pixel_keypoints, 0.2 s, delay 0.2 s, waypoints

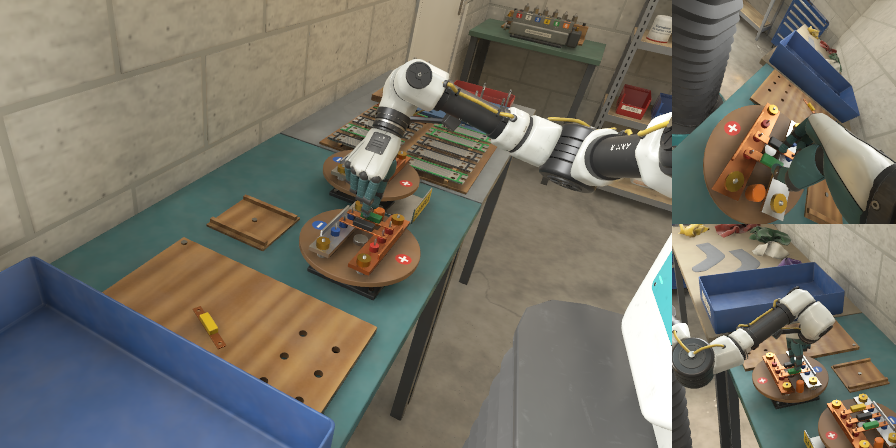R 64 -32 925, -12 82 56, -48 45 -75, 11, tips 15 28 124, 15 63 126, 7 45 64, -10 43 56, -22 42 51. Base. Camera 598, 12 -82 -56

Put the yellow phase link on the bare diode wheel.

R506398430504484438492496433t500501500i500502500m500499509r500498509l501498508 B500500500
